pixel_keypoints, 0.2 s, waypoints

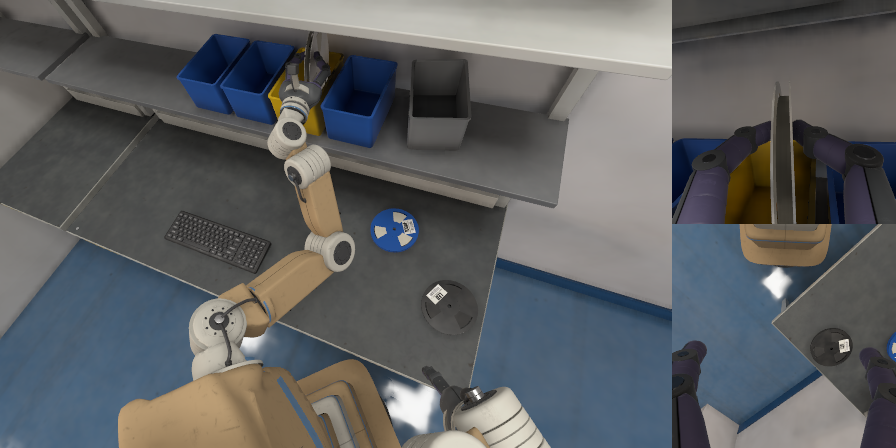R 184 309 510, 12 46 88, -38 -80 47, 126, tips 0 -74 146, 0 74 147. L -58 -389 745, 18 -91 37, 98 14 -15, 7, tips 0 12 145, 0 -12 145. Camera 1105, -12 -46 -88

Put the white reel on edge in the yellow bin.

R632798500640861500590718500 L465316523481261528473260526t500472484i500538473
